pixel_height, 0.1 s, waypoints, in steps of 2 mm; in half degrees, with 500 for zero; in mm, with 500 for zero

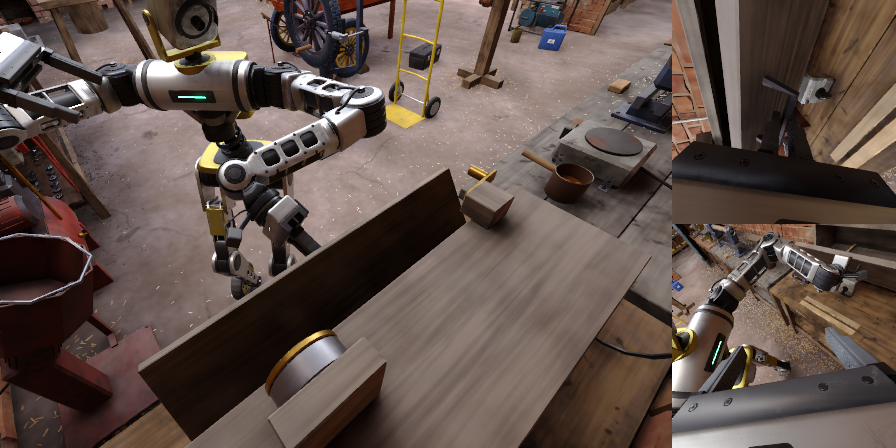R -446 240 540, 81 56 15, 12 10 -99, 110. L -37 457 334, 71 49 -50, -32 87 39, 12. Camera 1550, -2 73 68, 100 3 0

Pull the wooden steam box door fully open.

R082094655 L314270511481498483488
